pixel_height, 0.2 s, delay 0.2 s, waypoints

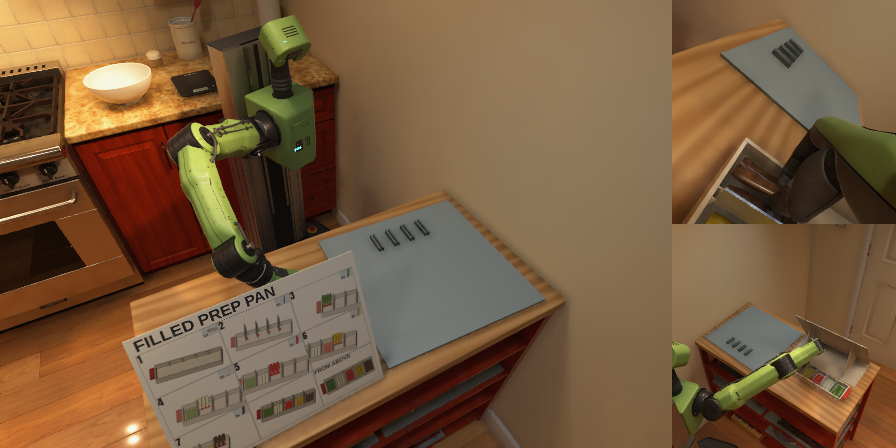R -127 792 542, -2 99 -14, 92 8 38, 2, tips 16 34 125, 16 57 125, 6 44 68, -10 41 60. Base. Camera 830, -1 69 72, 100 1 0

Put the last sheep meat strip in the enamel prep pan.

R287303040499497500498t500505499i501494498m500500499r500500500
